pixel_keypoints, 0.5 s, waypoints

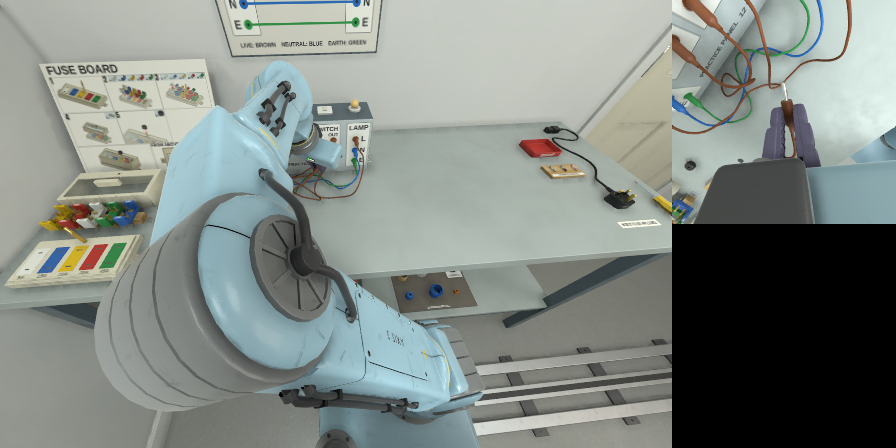R -47 -138 543, 21 29 93, 87 38 -31, 10. Camera 1330, 0 -62 -78

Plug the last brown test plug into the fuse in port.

R439341593447389574454388592
